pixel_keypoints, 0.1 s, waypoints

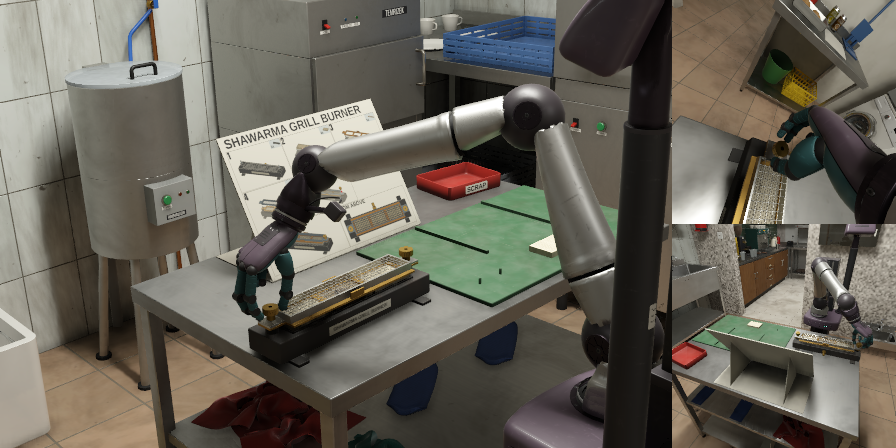R -108 135 1501, 6 93 36, -85 24 -47, 32, tips 15 23 125, 23 70 125, 6 70 125, -10 40 66, -21 39 59. Base. Camera 751, -5 -93 -36

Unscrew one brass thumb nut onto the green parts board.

R427519501450620491416622509t501499500i501500500m500500500r500500499l500500500 B499500500
